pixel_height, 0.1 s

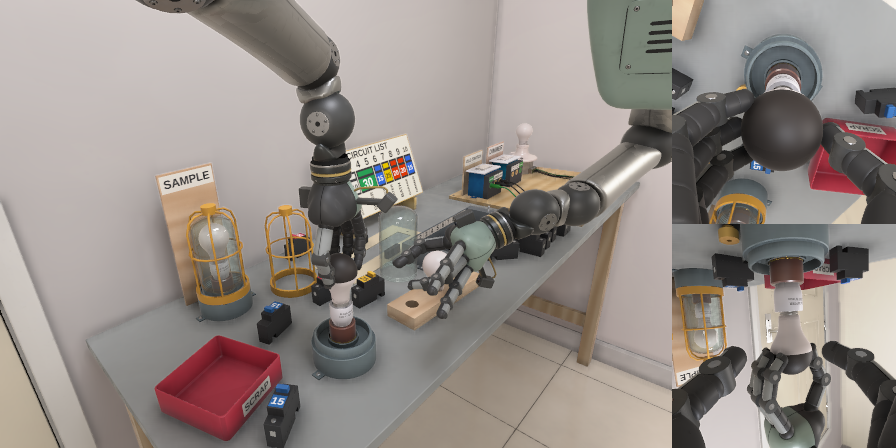R 103 345 615, -93 34 -16, 18 1 -98, 57, tips 0 -38 145, 23 100 131, 0 36 146, -23 99 132. L -18 314 586, 0 100 0, -39 0 -92, 54, tips 0 35 145, 23 -30 146, 0 -37 147, -23 -28 146. Base. Camera 494, -2 38 93, 100 6 0

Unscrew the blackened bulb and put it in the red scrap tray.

R409271149500500500501t500499500i500503497m500501500r500504496 L337267180500445500485t500471491i500512497m500521496r500508498 B500500500
